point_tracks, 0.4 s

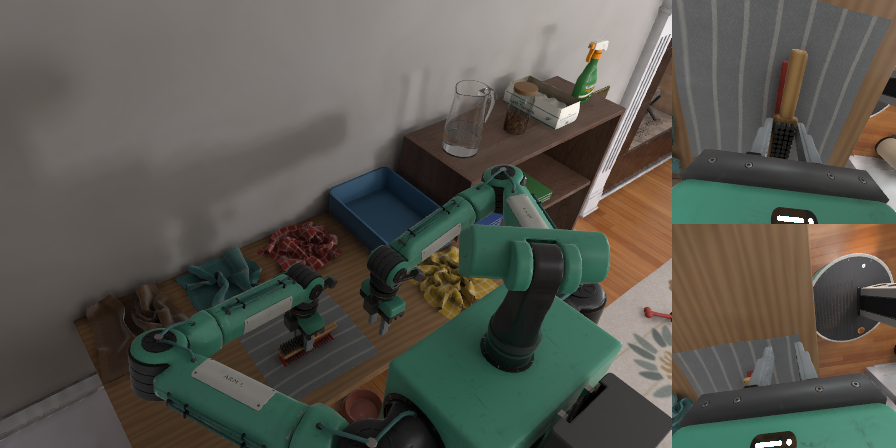R 104 248 1356, -5 75 66, 59 56 -59, 31. L -80 286 1352, -4 75 66, 58 55 -60, 33. Base. Camera 1158, 4 -75 -66
0: (382.3, 290.9, 1.277)
1: (370.6, 316.5, 1.371)
2: (383.7, 330.2, 1.341)
10: (302.3, 307.5, 1.273)
11: (308.3, 346.5, 1.337)
12: (296.6, 331.9, 1.368)
base: (0.000, 0.000, 0.000)

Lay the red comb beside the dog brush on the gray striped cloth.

0: (384.0, 291.5, 1.277)
1: (372.3, 317.1, 1.371)
2: (385.4, 330.8, 1.341)
10: (305.2, 309.4, 1.286)
11: (310.5, 347.0, 1.351)
12: (300.0, 334.0, 1.379)
